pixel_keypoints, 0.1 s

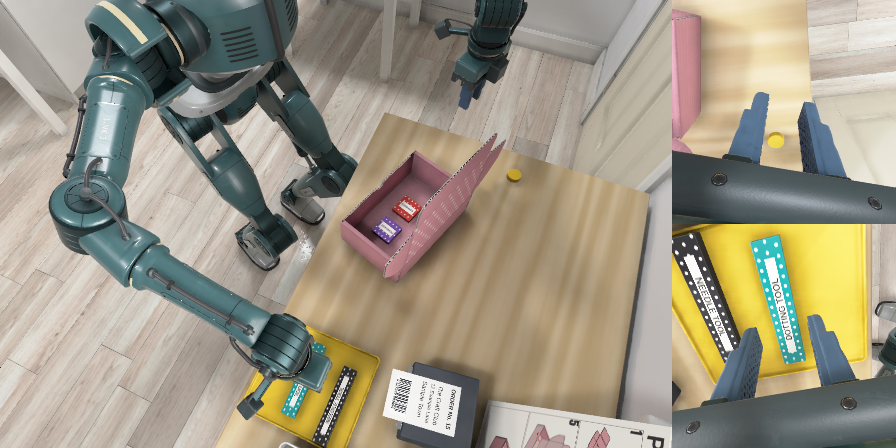R -62 250 765, 4 47 88, -91 -34 22, 39. L 271 -256 919, 4 46 89, 69 -65 31, 26. Base. Camera 865, -4 -47 -88

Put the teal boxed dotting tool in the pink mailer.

R454698507479731505448710505 L647239500 B500500500
